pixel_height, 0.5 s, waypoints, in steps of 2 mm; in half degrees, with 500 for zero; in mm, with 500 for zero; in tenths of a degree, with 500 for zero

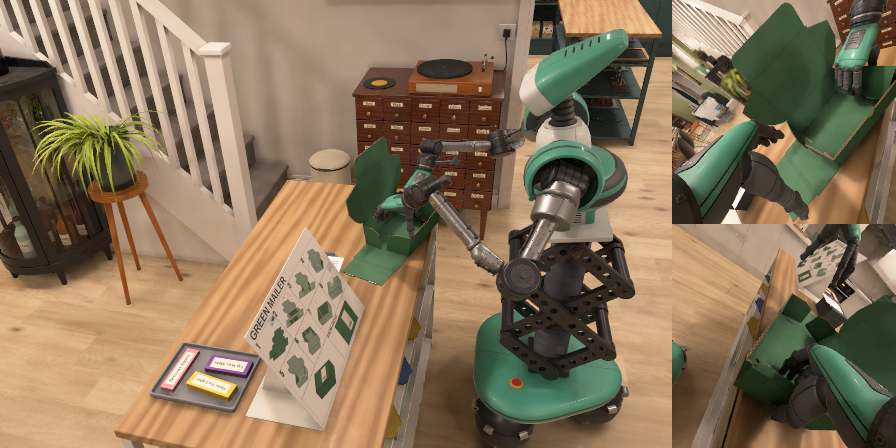R 227 1047 1656, -1 100 -3, -54 -3 -84, 43, tips 15 18 125, 21 76 125, 4 76 125, -13 75 122, -27 72 109. L 126 930 1395, -6 100 8, 62 10 -78, 96, tips 15 11 123, 21 -103 125, 4 -105 125, -12 -105 121, -28 -103 103. Base. Camera 1884, -4 55 84, 100 6 0

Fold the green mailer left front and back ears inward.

R421210416531500480482t501508499i500496500m500497500r500498499l500501500 L397225477t500500500i500499500m500500500r500500500l500500499 B500500500
